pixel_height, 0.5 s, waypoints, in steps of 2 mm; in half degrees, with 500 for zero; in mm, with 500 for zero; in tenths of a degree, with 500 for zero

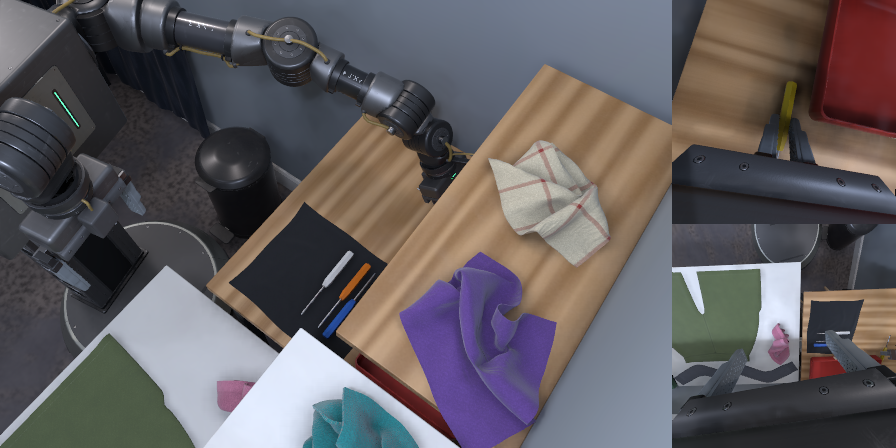R -313 635 313, 0 100 0, 45 0 90, 110. L 232 1026 572, 40 86 -30, -60 0 -80, 15. Base. Camera 1842, -2 88 47, 100 3 0

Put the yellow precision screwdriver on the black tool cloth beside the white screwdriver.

R107242604 L449197421500501500497 B500500500
